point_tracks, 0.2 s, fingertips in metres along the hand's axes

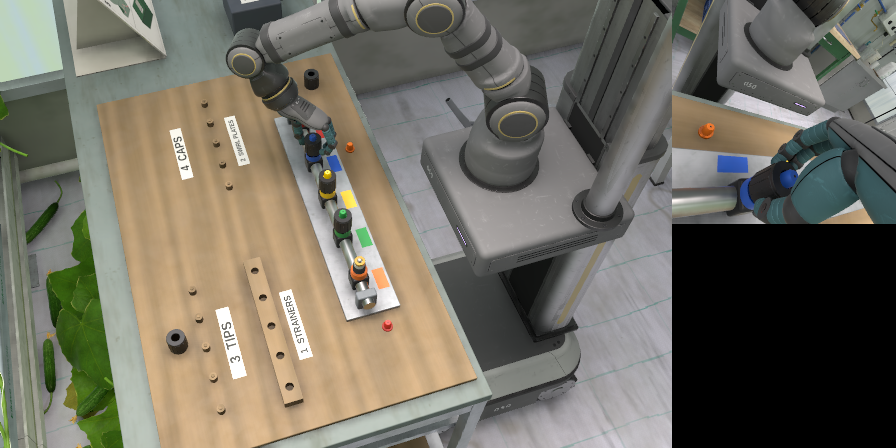R -41 -145 1366, 0 57 82, 91 33 -23, 30, tips 13 18 105, 20 60 105, 5 60 105. Base. Camera 1135, 0 -57 -82
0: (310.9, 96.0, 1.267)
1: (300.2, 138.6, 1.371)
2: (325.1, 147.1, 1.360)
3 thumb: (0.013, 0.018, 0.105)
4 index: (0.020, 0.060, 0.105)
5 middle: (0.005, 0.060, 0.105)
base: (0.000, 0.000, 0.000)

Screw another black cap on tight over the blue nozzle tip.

0: (310.7, 95.9, 1.267)
1: (302.7, 137.8, 1.373)
2: (322.2, 147.6, 1.360)
3 thumb: (0.013, 0.020, 0.105)
4 index: (0.020, 0.055, 0.105)
5 middle: (0.005, 0.055, 0.105)
